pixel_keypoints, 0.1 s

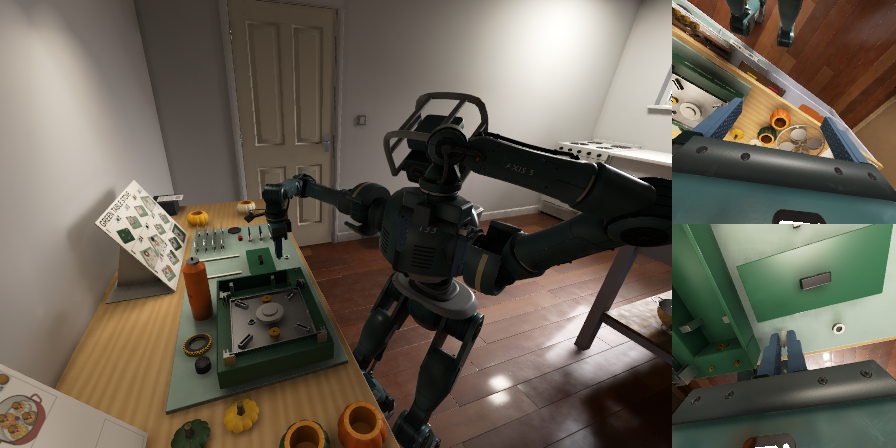R -193 96 1018, -2 91 42, -34 -41 85, 10. L 174 61 576, -3 91 42, 67 32 -67, 110. Base. Camera 618, 2 -91 -42

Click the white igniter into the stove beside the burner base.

R436498443439550450437546442 L600458500621568500562527500
